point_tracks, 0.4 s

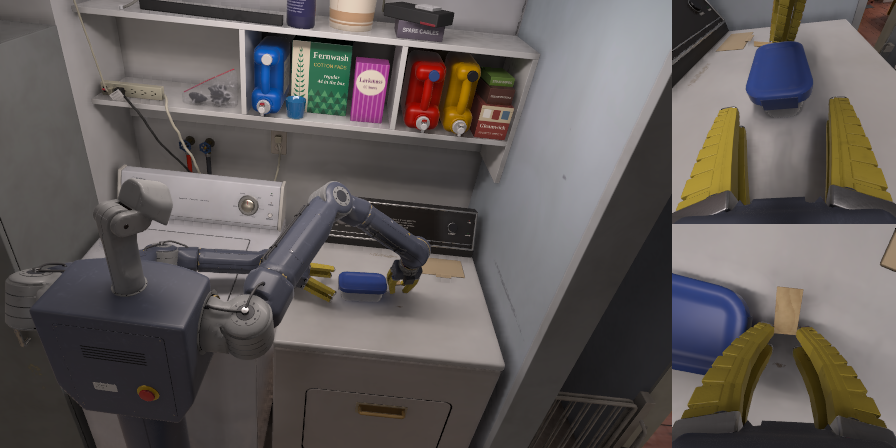R 221 228 1638, -13 59 80, 98 -2 18, 26. L -11 213 1613, 91 33 26, 3 56 -83, 100. Camera 2028, 8 -83 -55
0: (405.2, 269.6, 1.543)
1: (390.6, 286.9, 1.634)
2: (402.8, 286.3, 1.642)
10: (300.5, 273.0, 1.582)
11: (332.4, 295.0, 1.563)
12: (331.6, 272.3, 1.663)

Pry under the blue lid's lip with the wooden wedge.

0: (410.0, 280.9, 1.496)
1: (395.1, 298.0, 1.588)
2: (406.8, 297.5, 1.595)
10: (308.6, 277.5, 1.603)
11: (340.1, 299.5, 1.583)
12: (339.2, 276.9, 1.682)
